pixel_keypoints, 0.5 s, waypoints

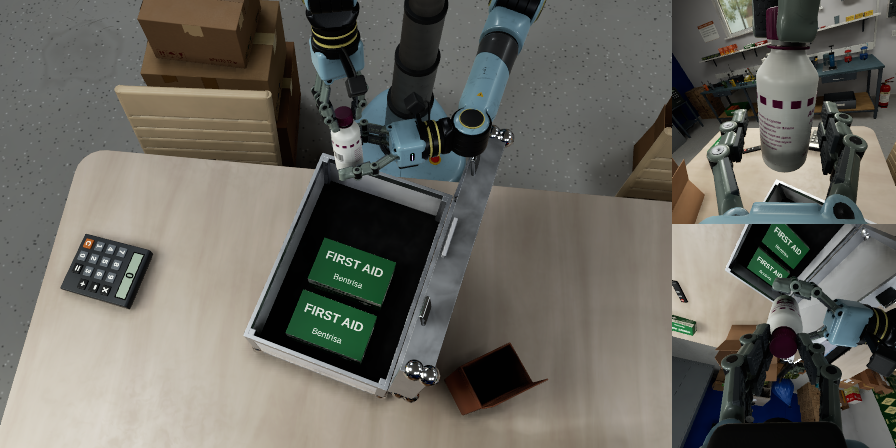R 12 -173 968, 9 60 79, 94 -31 13, 28. L 4 -118 1036, -98 18 -2, -15 -78 61, 75. Camera 1637, -2 -36 -93

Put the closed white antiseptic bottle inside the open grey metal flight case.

R463270523462365519485351521 L596371501523359502534420500
